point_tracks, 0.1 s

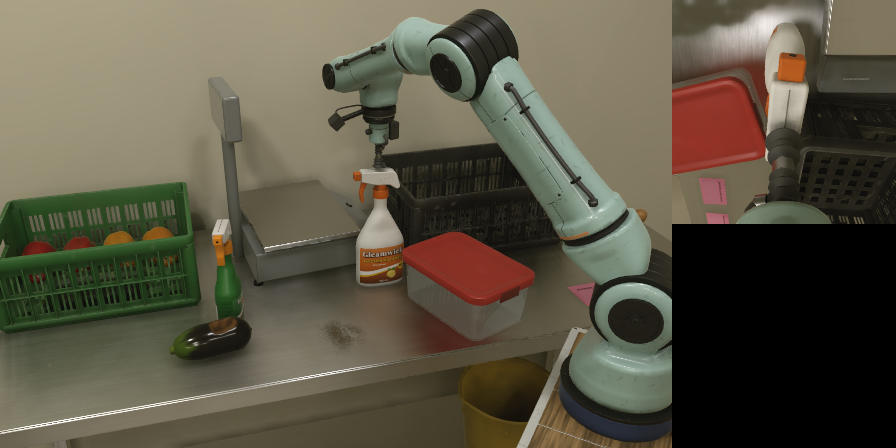R 88 -120 1355, 3 90 44, -55 -36 76, 0. Camera 777, -2 -89 -45
0: (377.7, 108.0, 1.302)
1: (380.4, 166.1, 1.348)
2: (374.6, 163.3, 1.363)

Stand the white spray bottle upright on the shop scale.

0: (377.5, 113.0, 1.307)
1: (380.1, 170.8, 1.352)
2: (374.3, 167.9, 1.367)
